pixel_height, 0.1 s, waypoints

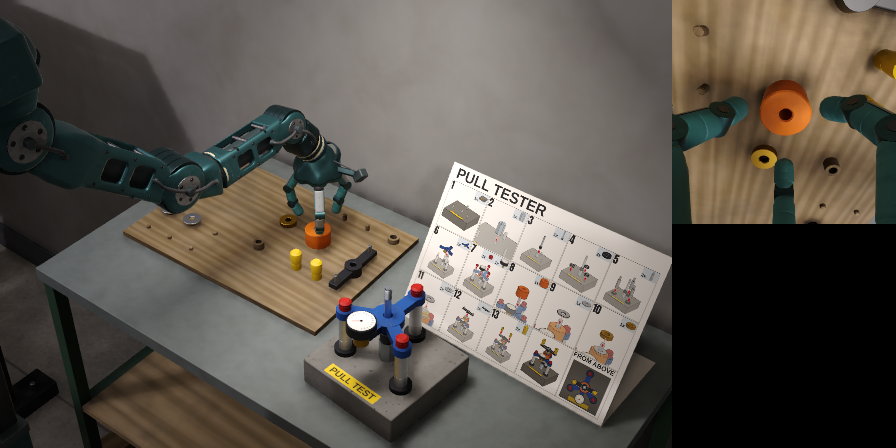R -47 1191 1586, 0 100 0, -83 0 -56, 66, tips 0 -42 153, 36 21 153, -36 21 153. Base. Camera 1271, -1 61 79, 100 1 0

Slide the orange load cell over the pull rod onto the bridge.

R317216074500500500501t500500500i500500500m500500500 B499500500
